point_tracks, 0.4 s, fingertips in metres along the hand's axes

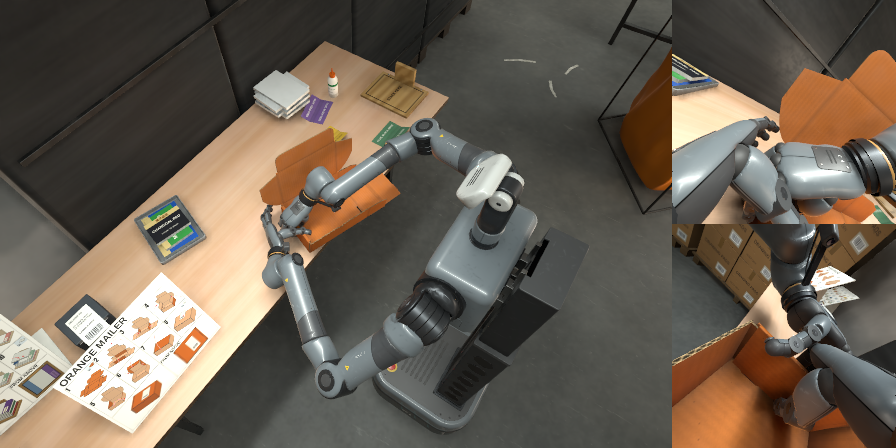R -136 19 1522, -10 44 89, -77 53 -34, 6, tips 17 36 122, 25 59 124, 6 58 123, -14 58 121. L -147 -19 1479, 57 -54 62, 81 50 -31, 96, tips 18 35 108, 31 -127 109, 6 -128 110, -20 -127 107. Base. Camera 2237, -4 -51 -86
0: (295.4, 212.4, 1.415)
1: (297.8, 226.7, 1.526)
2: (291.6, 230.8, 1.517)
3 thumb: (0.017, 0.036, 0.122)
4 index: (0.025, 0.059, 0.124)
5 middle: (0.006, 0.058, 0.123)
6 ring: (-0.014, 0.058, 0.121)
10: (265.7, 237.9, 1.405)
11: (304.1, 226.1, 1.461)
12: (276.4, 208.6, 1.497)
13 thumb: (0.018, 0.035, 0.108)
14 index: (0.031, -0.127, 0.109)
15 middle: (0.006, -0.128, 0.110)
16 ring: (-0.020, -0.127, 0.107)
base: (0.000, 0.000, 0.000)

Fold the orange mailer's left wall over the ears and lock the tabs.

0: (295.1, 213.2, 1.413)
1: (296.9, 227.7, 1.524)
2: (292.1, 230.9, 1.517)
3 thumb: (0.020, 0.060, 0.112)
4 index: (0.024, 0.044, 0.118)
5 middle: (0.006, 0.052, 0.121)
6 ring: (-0.014, 0.054, 0.120)
10: (267.5, 240.2, 1.421)
11: (305.3, 228.5, 1.477)
12: (277.9, 211.1, 1.513)
13 thumb: (0.014, 0.033, 0.108)
15 middle: (0.006, -0.128, 0.111)
